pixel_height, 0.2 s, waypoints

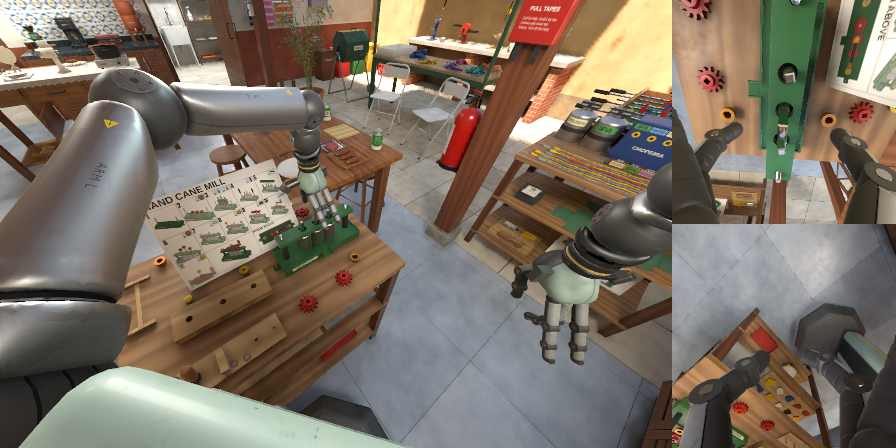R 388 446 203, -1 100 1, 1 1 -100, 28, tips 0 -24 145, 23 102 129, 0 23 147, -23 100 132. L -71 480 535, 2 100 0, -59 2 81, 90, tips 0 58 146, 23 -101 130, 0 -50 147, -23 -101 130. Base. Camera 678, 0 72 69, 100 0 0

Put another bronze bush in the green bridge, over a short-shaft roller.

R524302232500500500501t500500500i500500500m500500500r500504496 L313207197500500500483t500492499i500499499m500511500r500499499 B500500500
